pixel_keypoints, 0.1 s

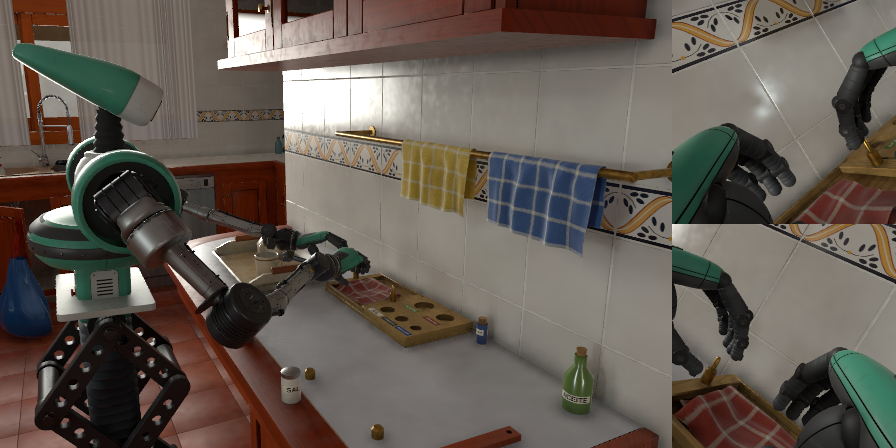R 38 140 1532, 28 61 74, 49 -75 44, 30, tips 15 24 125, 21 69 125, 4 70 125, -13 70 121, -28 72 109. L 8 111 1630, 68 73 -1, -72 67 20, 30, tips 15 -24 125, 21 -69 125, 4 -70 125, -13 -70 122, -27 -72 109. Base. Camera 591, -1 -97 -23

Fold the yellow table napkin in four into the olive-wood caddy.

R498532494504583493515557495t500500500i500500500m500500500r500500500l500500500 L471505497491560498506541497t500500500i500500500m500500500r500500500l500500500 B500500500
